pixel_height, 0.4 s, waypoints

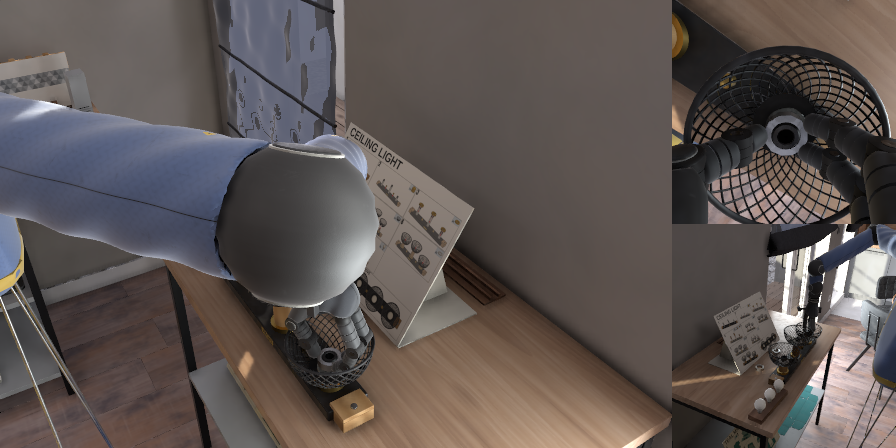R -26 787 790, 1 100 0, 89 0 -45, 31, tips 0 -28 176, 15 27 178, -15 25 178. Base. Camera 877, -1 55 83, 100 2 0

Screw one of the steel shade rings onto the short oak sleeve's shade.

R327352090500520500485t500510497i500491498m500492498 B500500500
